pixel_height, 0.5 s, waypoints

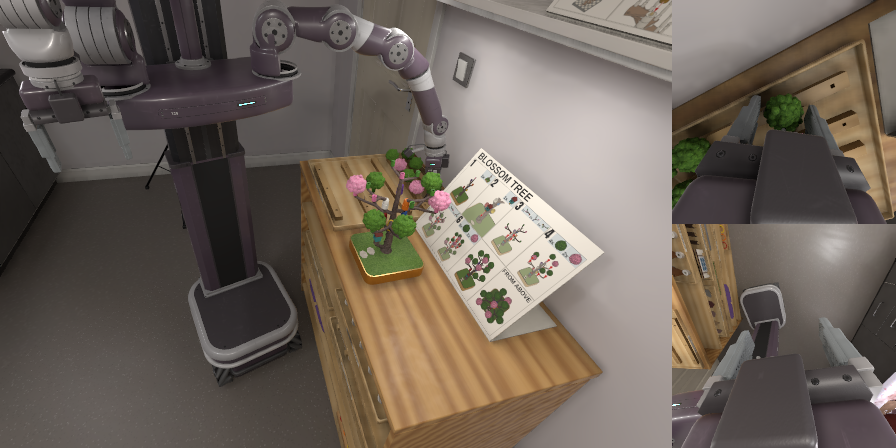R -396 314 520, 0 100 0, -87 0 -50, 94. L 389 659 1016, 21 97 -7, -36 1 -93, 64. Base. Camera 701, 4 65 76, 100 -6 0

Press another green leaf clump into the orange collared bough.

R091155386 L433184041500499500475 B500500500
